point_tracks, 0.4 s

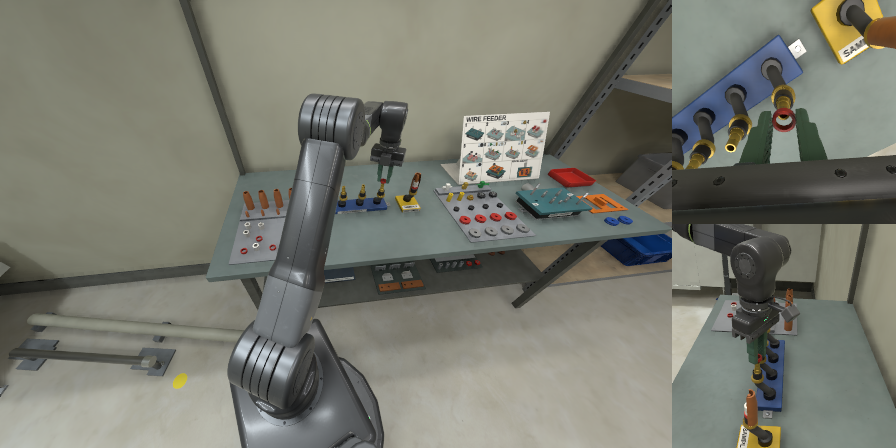R 179 -170 838, 0 71 70, 92 27 -28, 22. Base. Camera 620, 0 -71 -70
0: (388.1, 147.2, 0.754)
1: (377.4, 176.5, 0.844)
2: (388.4, 178.9, 0.832)
base: (0.000, 0.000, 0.000)

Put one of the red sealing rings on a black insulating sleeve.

0: (387.0, 153.8, 0.771)
1: (379.3, 182.3, 0.858)
2: (384.5, 183.5, 0.852)
